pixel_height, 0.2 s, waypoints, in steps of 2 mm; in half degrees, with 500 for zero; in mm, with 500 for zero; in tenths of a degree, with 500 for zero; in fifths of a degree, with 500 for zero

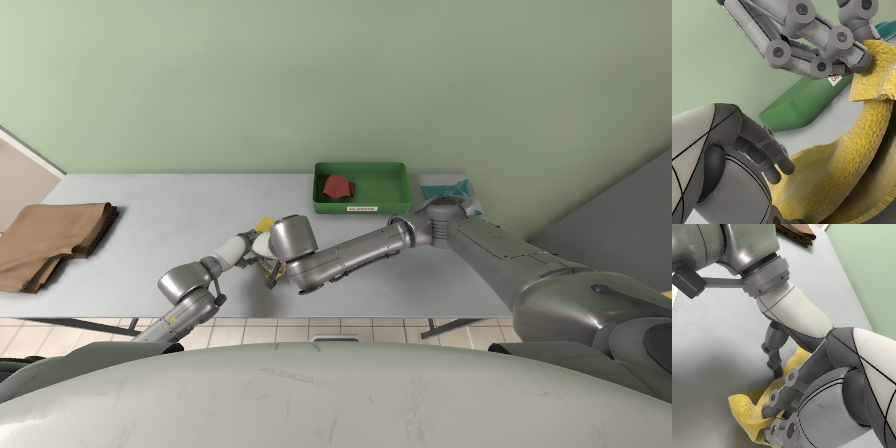R -167 586 239, 7 100 -4, -86 9 50, 0, tips 17 39 135, 27 54 136, 7 57 136, -11 51 132. L -245 660 316, 27 88 39, -50 47 -72, 42, tips 14 -22 134, 24 -80 135, 6 -80 135, -12 -80 132. Base. Head 0 57. Camera 1494, 0 84 54, 100 0 0

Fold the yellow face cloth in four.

R275264454t503524491i494487494m499492496 L260251416500500501501t500500500i500500500m500500500 B500500500 E500500
